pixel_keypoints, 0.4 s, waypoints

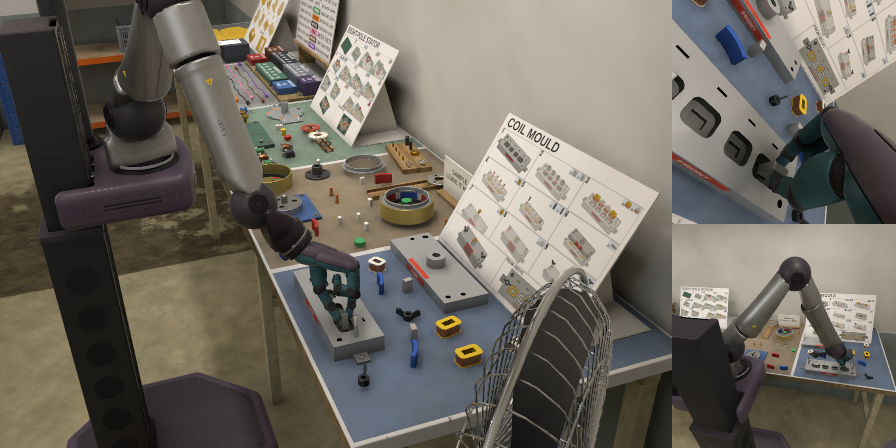R 11 148 1129, 18 98 13, 96 -20 22, 0, tips 15 37 124, 16 57 125, 7 45 63, -10 43 56, -22 41 51. Base. Camera 706, -4 -89 -46

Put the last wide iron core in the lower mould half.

R493529501500633502511630501t502517494i503484493m500499501r500499500l501500500 B500500500
